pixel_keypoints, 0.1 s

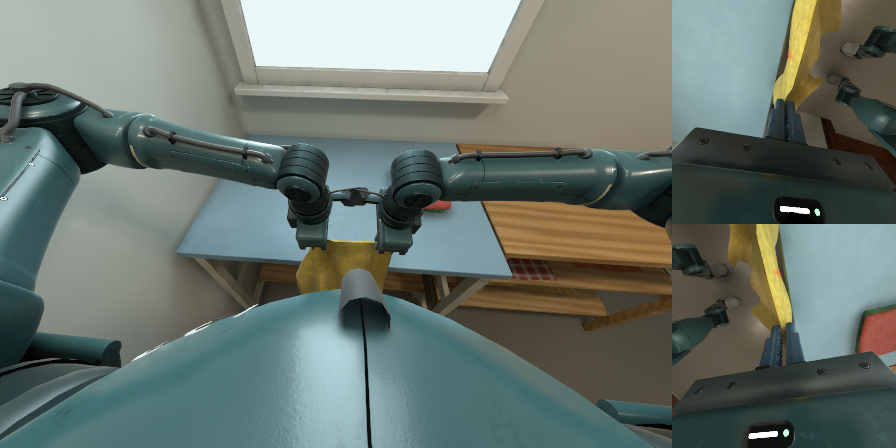R 95 39 481, -5 47 88, 4 -88 47, 7. L -34 31 483, 5 47 88, -5 88 -47, 2. Base. Head 5 52. Camera 616, 0 -62 -79

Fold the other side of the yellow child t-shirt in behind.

R558468542542522531542502536 L478461544484512538485502531 B500500500
